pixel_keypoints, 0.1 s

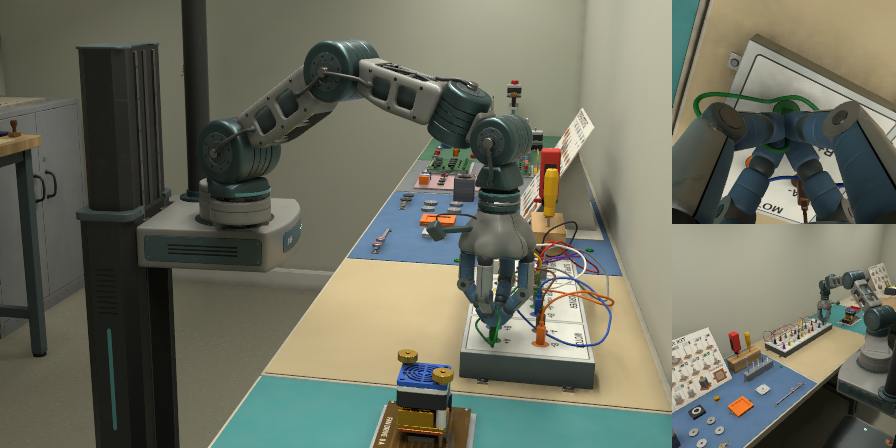R 236 134 1276, 0 97 24, 51 -20 83, 1, tips 0 -8 156, 9 0 157, 0 12 156, -8 0 157. Base. Camera 525, 1 -97 -24

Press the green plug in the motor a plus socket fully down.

R660515500650639490662624510t500482501i517500501m500515501r481500500 B500500500
